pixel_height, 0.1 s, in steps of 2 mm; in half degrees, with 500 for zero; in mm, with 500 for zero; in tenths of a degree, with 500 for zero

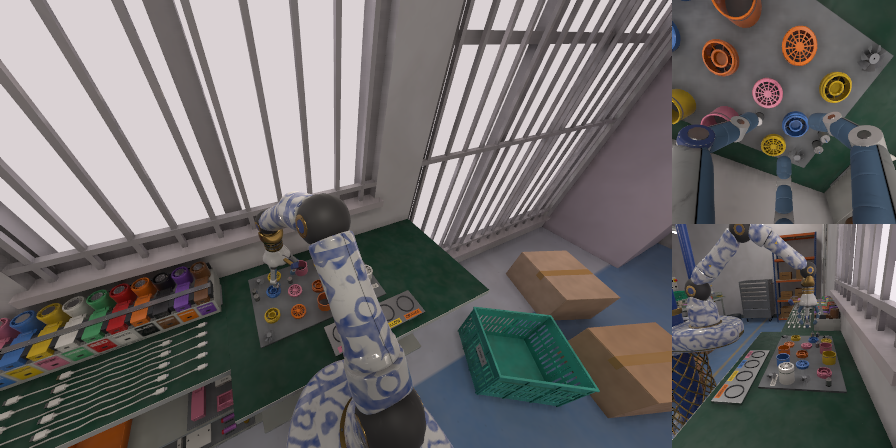R -201 671 519, 0 100 -1, -93 0 -38, 61, tips 0 -40 147, 33 19 147, -33 19 147. Base. Camera 1549, 0 63 77, 100 0 0

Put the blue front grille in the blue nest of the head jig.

R272275429501501501504t500499500i503502500m498502500 B500500500
